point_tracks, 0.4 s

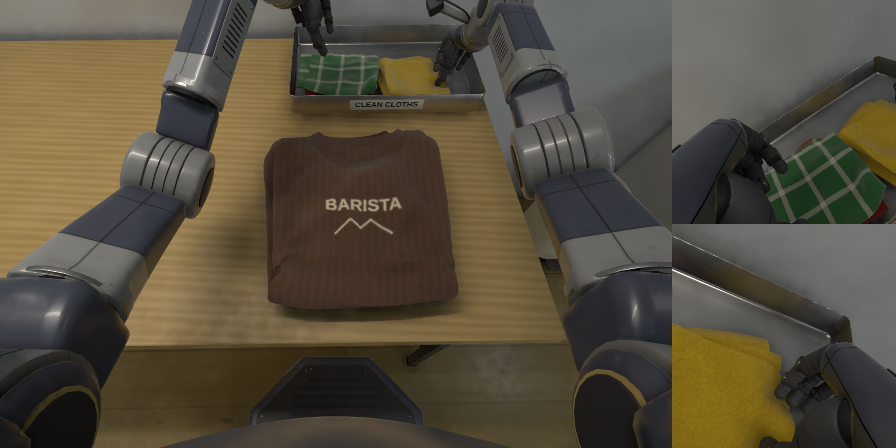R 240 -349 766, -18 49 86, 18 -84 51, 36, tips 15 21 124, 21 72 125, 4 73 125, -13 73 122, -27 75 109. L -20 -358 633, 31 44 85, -19 90 -39, 29, tips 15 -16 125, 15 -78 126, 7 -43 74, -10 -40 66, -21 -39 59. Base. Head 0 60. Camera 1321, 0 -49 -87
0: (464.8, 20.4, 0.663)
1: (438.0, 80.2, 0.751)
2: (438.6, 65.6, 0.780)
3: (0.015, 0.021, 0.124)
4: (0.021, 0.072, 0.125)
5: (0.004, 0.073, 0.125)
6: (-0.013, 0.073, 0.122)
7: (-0.027, 0.075, 0.109)
10: (300.1, -32.0, 0.531)
11: (322.1, 45.0, 0.623)
12: (327.3, 27.6, 0.643)
13: (0.015, -0.016, 0.125)
14: (0.015, -0.078, 0.126)
15: (0.007, -0.043, 0.074)
16: (-0.010, -0.040, 0.066)
17: (-0.021, -0.039, 0.059)
base: (0.000, 0.000, 0.000)
head: (0.000, 1.050)

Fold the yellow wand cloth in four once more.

0: (464.0, 22.6, 0.666)
1: (437.5, 80.1, 0.758)
2: (438.0, 69.0, 0.780)
3: (0.015, 0.028, 0.125)
4: (0.021, 0.064, 0.125)
5: (0.004, 0.064, 0.125)
6: (-0.013, 0.064, 0.122)
7: (-0.027, 0.066, 0.109)
10: (300.1, -32.0, 0.532)
11: (322.1, 44.9, 0.624)
12: (327.3, 27.6, 0.643)
17: (-0.022, -0.039, 0.059)
head: (-0.001, 1.051)
